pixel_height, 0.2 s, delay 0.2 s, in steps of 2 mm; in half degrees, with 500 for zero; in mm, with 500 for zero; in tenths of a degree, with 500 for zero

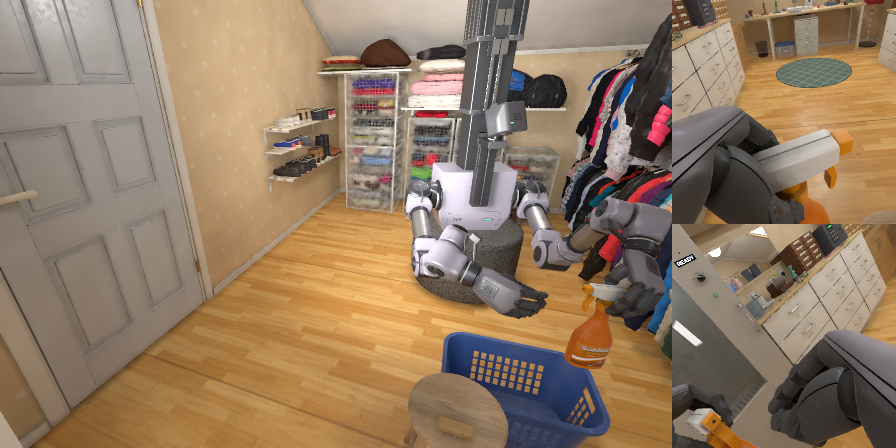R 447 452 613, 95 31 8, 9 0 -100, 0, tips 12 41 124, 21 51 125, 5 51 126, -11 51 122, -29 52 109. L 613 485 620, -46 88 4, 9 1 100, 24, tips 14 -27 124, 22 -67 126, 5 -66 126, -12 -59 122, -31 -61 109. Base. Camera 1394, -1 40 92, 100 2 0

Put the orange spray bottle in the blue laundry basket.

R539295471t500503499i500498500m500498499r500500500l500501500 L585327398499521499485t507460482i498528489m500514494r500500500l500500500 B500500500
